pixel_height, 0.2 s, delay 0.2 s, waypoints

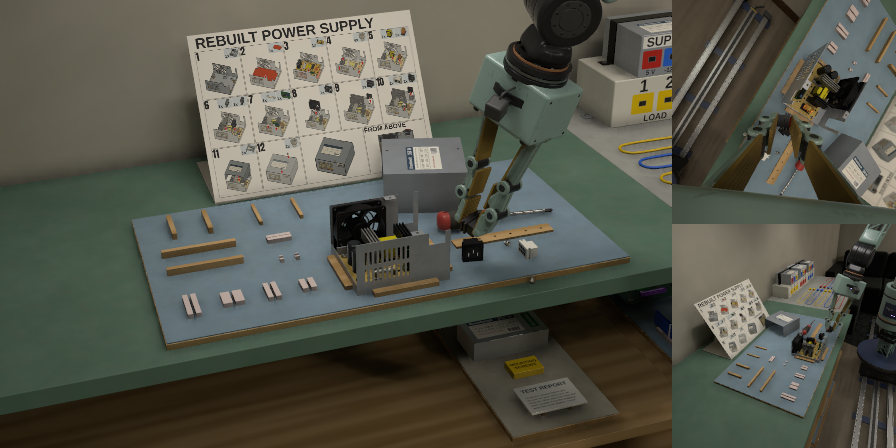R 184 701 1372, -28 95 14, -62 -29 73, 25. Base. Camera 816, -2 46 89, 100 3 0

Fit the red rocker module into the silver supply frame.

R451190132484516501494 B500500500
